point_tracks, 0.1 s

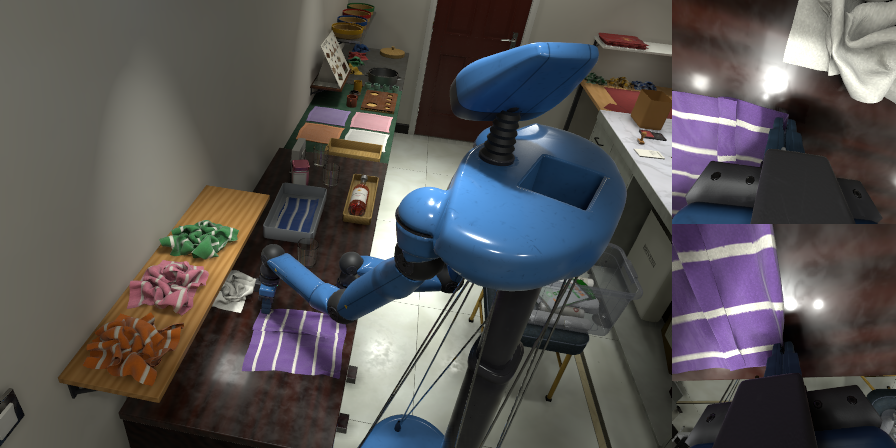R 16 311 1707, -14 84 52, 7 -52 85, 4. L -235 286 1715, -17 83 53, 8 -52 85, 6. Base. Camera 1247, 7 -82 -57
0: (345.3, 288.1, 1.644)
1: (339.6, 318.1, 1.697)
2: (340.1, 313.3, 1.717)
10: (268.8, 280.4, 1.652)
11: (266.0, 305.4, 1.726)
12: (264.5, 310.4, 1.704)
base: (0.000, 0.000, 0.000)

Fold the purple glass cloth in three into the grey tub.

0: (345.2, 289.7, 1.644)
1: (339.8, 320.0, 1.696)
2: (340.3, 314.8, 1.718)
10: (268.2, 281.9, 1.651)
11: (265.6, 306.9, 1.725)
12: (264.0, 312.1, 1.702)
